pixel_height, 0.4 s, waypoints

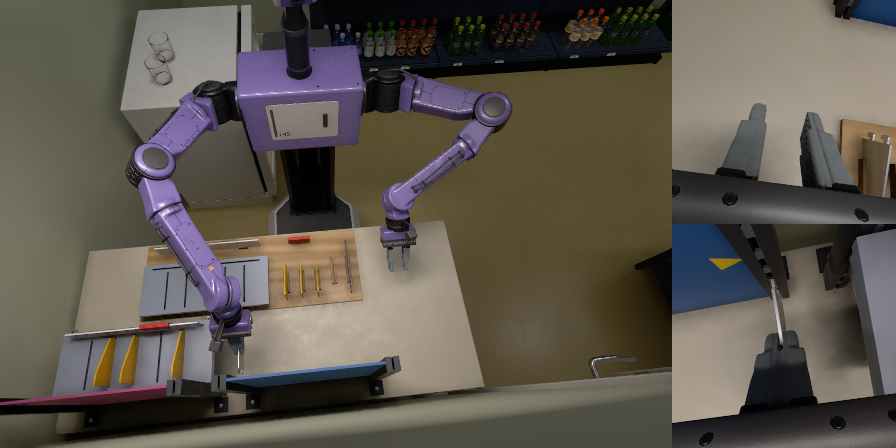R -245 1042 129, 5 88 -46, -100 0 -10, 3. L 197 1068 367, 7 72 -69, -99 0 -10, 32. Base. Camera 1205, 1 90 43, 100 -1 0

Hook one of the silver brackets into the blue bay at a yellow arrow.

R238350160499500500498 L397264137500500500500
